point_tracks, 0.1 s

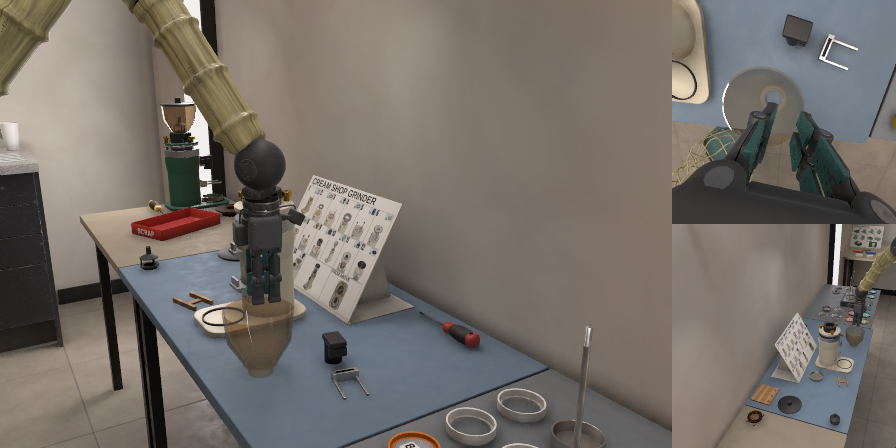R -131 118 1103, -1 95 32, 33 31 -89, 28. Base. Camera 594, -1 -96 -27
0: (260.7, 225.8, 1.064)
1: (259.7, 283.0, 1.124)
2: (265.7, 293.7, 1.081)
base: (0.000, 0.000, 0.000)

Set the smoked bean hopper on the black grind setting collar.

0: (260.9, 239.7, 1.046)
1: (260.3, 297.4, 1.105)
2: (265.8, 308.2, 1.065)
